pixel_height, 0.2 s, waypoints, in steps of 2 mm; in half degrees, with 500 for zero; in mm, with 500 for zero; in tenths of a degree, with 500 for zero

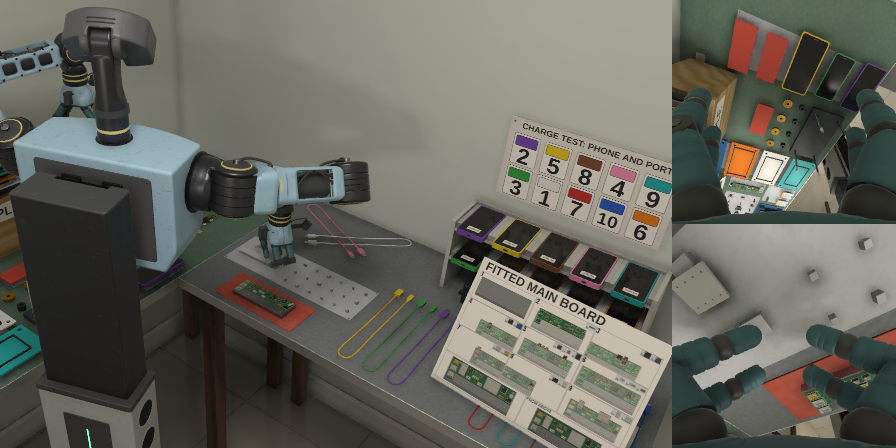R -82 1101 1520, -4 100 -2, 41 0 -91, 29, tips 19 -23 110, 19 23 109, -19 23 110, -19 -22 110. L -595 805 1637, 0 100 0, 97 0 -25, 112, tips 19 66 131, 19 -66 131, -19 -66 131, -19 66 131. Base. Camera 1982, 4 53 84, 100 -7 0

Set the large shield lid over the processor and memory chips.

R274257439502477499499t500500500i500500500m500500500r500500500 L082131588 B500500500
